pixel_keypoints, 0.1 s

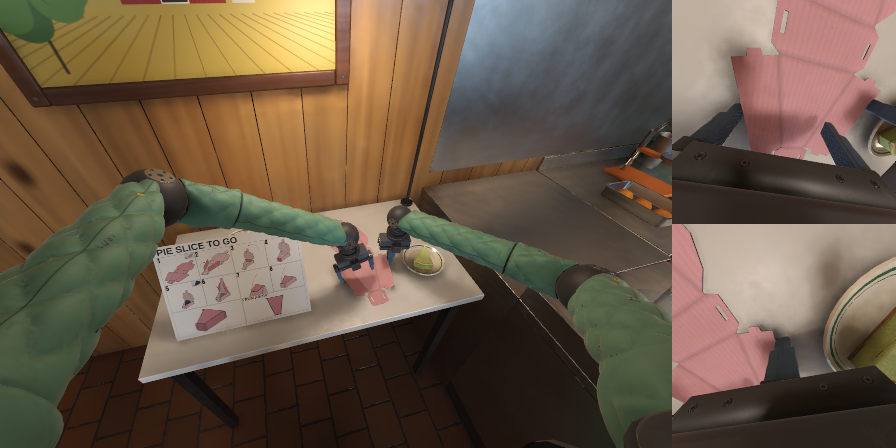R 212 135 1048, -3 74 67, 100 -2 8, 0. L 75 178 975, 22 67 71, 92 -38 7, 110. Base. Camera 821, 0 -74 -67

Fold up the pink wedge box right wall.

R558515494549548495554548495 L508539489536551481505577498 B500500500
